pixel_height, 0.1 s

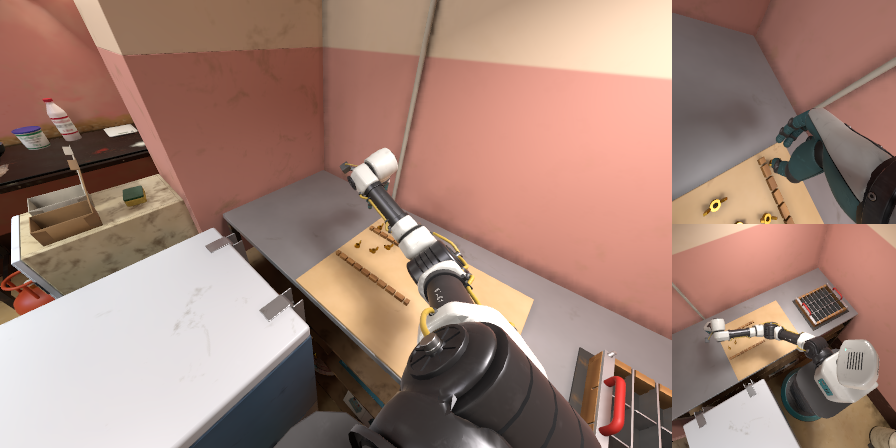R 132 484 712, 1 100 0, 15 0 99, 24, tips 15 27 124, 24 66 126, 7 67 126, -10 40 66, -21 39 59. Base. Head -45 38. Camera 630, 1 64 77, 100 -2 0

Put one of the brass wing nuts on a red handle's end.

R375201145500480500500t500500500i500500500m500500500r500500500l500500500 B500500500
